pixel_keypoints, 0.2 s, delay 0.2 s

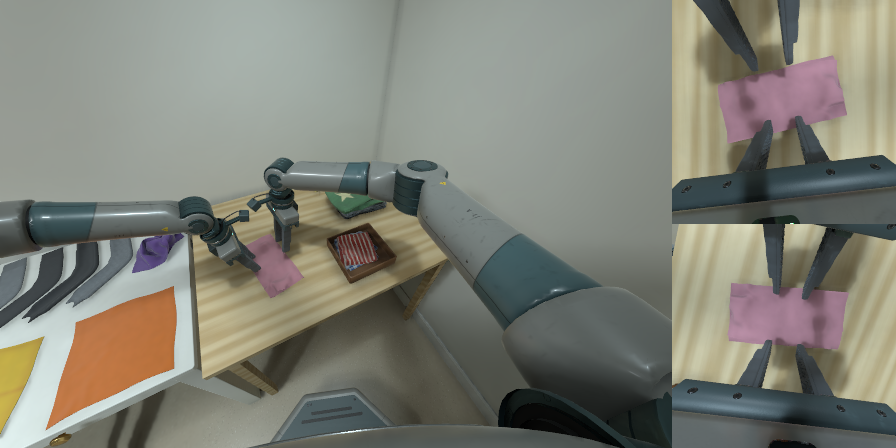R -179 64 750, -14 75 65, -57 -60 56, 42. L -267 124 723, 21 55 81, 54 62 -57, 40. Base. Camera 659, 0 -68 -73

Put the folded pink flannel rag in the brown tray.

R445488506449538505441520504 L400537526425571526417552523 B500500500
